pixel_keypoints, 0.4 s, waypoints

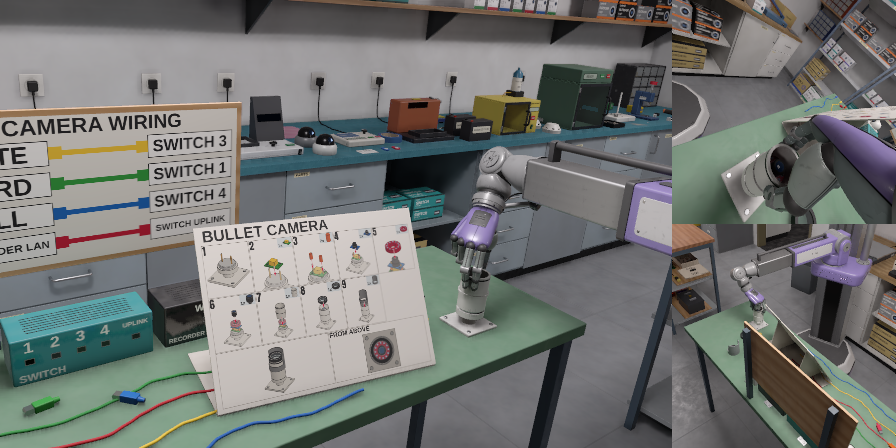R 275 106 1219, -7 94 35, -50 26 -82, 49, tips 15 14 122, 24 78 123, 6 78 123, -8 29 64, -17 31 56. Base. Camera 604, 8 -94 -35

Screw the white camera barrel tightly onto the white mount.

R647493501649577485626580517t501519496i499489499m500490498r500500499l501500501 B500500500
